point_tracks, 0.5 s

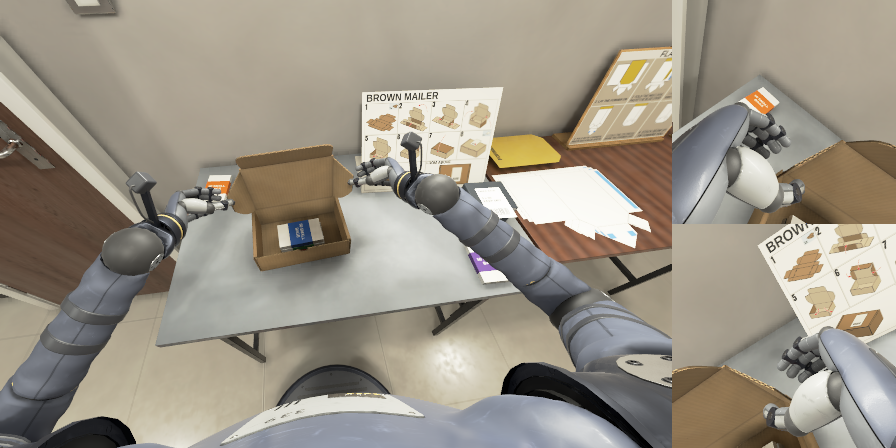R 53 -119 618, -84 5 55, 40 -63 67, 40, tips 15 19 124, 21 75 125, 4 74 125, -12 74 122, -28 78 109. L -261 -58 574, 62 -23 75, 76 40 -51, 40, tips 15 -19 124, 21 -74 125, 4 -75 125, -12 -74 122, -28 -76 109. Base. Head -6 54. Camera 628, 0 -59 -81
0: (404.6, 166.0, 0.553)
1: (352.1, 181.0, 0.598)
2: (360.5, 168.8, 0.639)
3: (0.015, 0.019, 0.124)
4: (0.021, 0.075, 0.125)
5: (0.004, 0.074, 0.125)
6: (-0.012, 0.074, 0.122)
7: (-0.028, 0.078, 0.109)
10: (160.6, 207.0, 0.484)
11: (227.8, 202.3, 0.559)
12: (213.8, 193.0, 0.589)
13: (0.015, -0.019, 0.124)
14: (0.021, -0.074, 0.125)
15: (0.004, -0.075, 0.125)
16: (-0.012, -0.074, 0.122)
17: (-0.028, -0.076, 0.109)
base: (0.000, 0.000, 0.000)
head: (-0.106, 0.941)

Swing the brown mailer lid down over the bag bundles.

0: (405.4, 145.5, 0.587)
1: (362.3, 177.4, 0.621)
2: (359.6, 162.9, 0.655)
3: (0.015, 0.021, 0.124)
4: (0.022, 0.073, 0.126)
5: (0.004, 0.072, 0.125)
6: (-0.012, 0.072, 0.122)
7: (-0.028, 0.075, 0.109)
10: (152.7, 186.5, 0.510)
11: (217.4, 203.7, 0.570)
12: (214.6, 187.8, 0.601)
13: (0.015, -0.021, 0.124)
14: (0.021, -0.072, 0.125)
15: (0.004, -0.072, 0.125)
16: (-0.012, -0.073, 0.122)
17: (-0.028, -0.075, 0.109)
head: (-0.103, 0.940)
